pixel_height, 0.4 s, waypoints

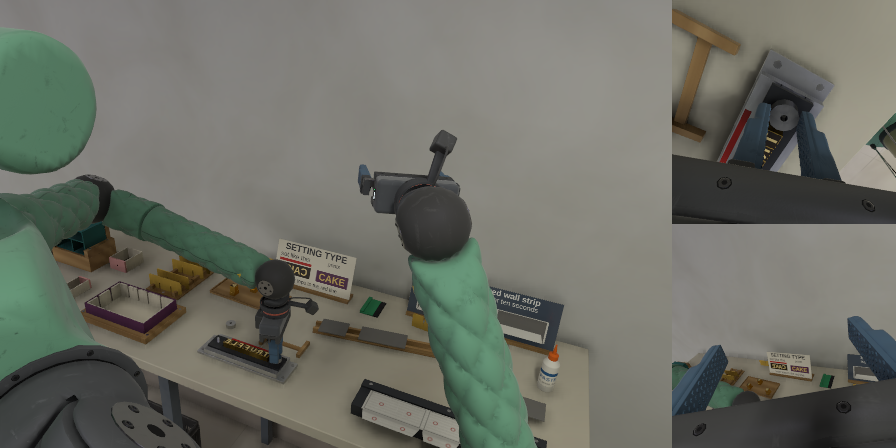R 114 267 747, -6 7 100, 100 5 5, 110. L -108 808 962, 1 100 0, -15 0 -99, 26. Camera 859, 2 43 90, 100 -4 0

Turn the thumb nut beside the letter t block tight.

R400175592500500500500 L275352052500500500515
